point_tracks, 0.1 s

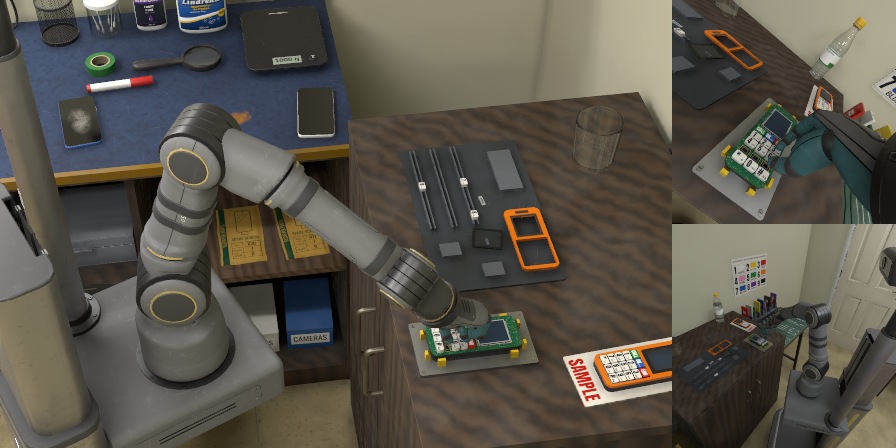R 177 164 1620, -10 58 81, 99 -5 15, 5, tips 13 27 104, 13 53 106, 5 36 62. Base. Camera 1305, -1 -71 -70
0: (473.6, 292.5, 1.524)
1: (448.9, 337.1, 1.619)
2: (465.6, 336.0, 1.622)
3: (0.013, 0.027, 0.104)
4: (0.013, 0.053, 0.106)
5: (0.005, 0.036, 0.062)
base: (0.000, 0.000, 0.000)

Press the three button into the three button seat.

0: (473.6, 293.9, 1.527)
1: (446.6, 339.0, 1.621)
2: (463.4, 338.1, 1.625)
3: (0.013, 0.027, 0.105)
4: (0.013, 0.052, 0.106)
